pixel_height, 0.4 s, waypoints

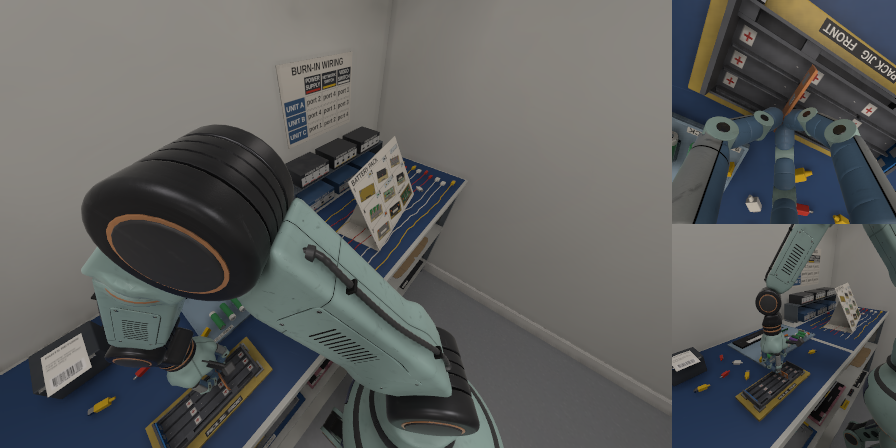R -294 635 136, 5 100 2, -66 5 -75, 0, tips 0 -9 147, 6 4 146, -7 5 146. Base. Camera 680, 0 70 71, 100 0 0

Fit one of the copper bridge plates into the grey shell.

R215372037501500501514t500492500i509504501m492504501 B500500500
